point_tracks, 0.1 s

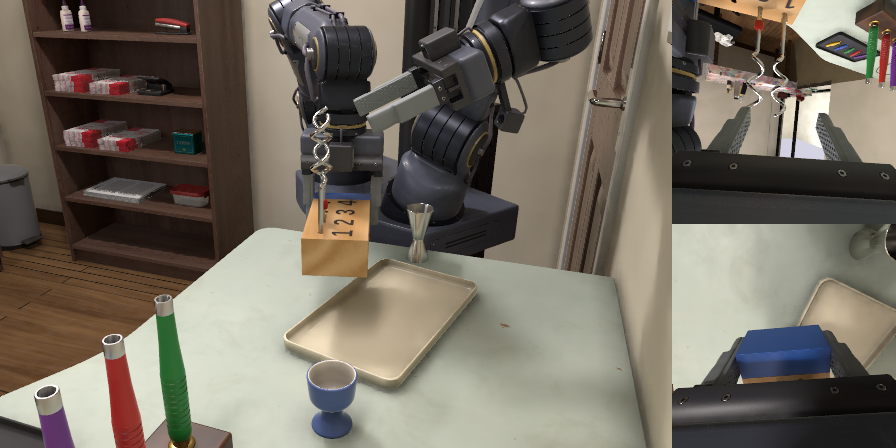R 9 -14 827, 0 92 38, 100 3 -7, 80. L 41 -125 640, -90 44 5, 15 40 -91, 72. Camera 1216, 0 -92 -39
0: (341.8, 131.3, 0.781)
1: (306.7, 212.4, 0.831)
2: (376.0, 214.5, 0.824)
10: (469.7, 62.0, 0.634)
11: (380.6, 120.4, 0.598)
12: (363.8, 102.3, 0.681)

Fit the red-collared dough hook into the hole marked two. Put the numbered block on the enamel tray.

0: (376.8, 141.5, 0.778)
1: (343.8, 220.5, 0.834)
2: (405.2, 227.4, 0.811)
10: (483.2, 22.6, 0.608)
11: (395.5, 84.1, 0.554)
12: (368.8, 65.2, 0.672)
